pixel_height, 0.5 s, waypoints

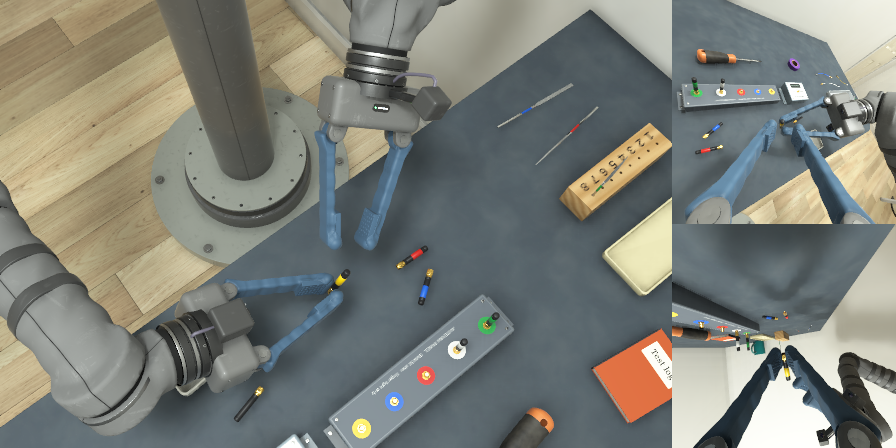R -14 709 197, 78 43 45, -50 0 87, 5. L 13 649 246, -15 61 -78, -91 -40 -13, 24. Camera 821, 0 93 37, 100 0 0

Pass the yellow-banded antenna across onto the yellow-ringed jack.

R324292113501502498501 L342273144500500501500
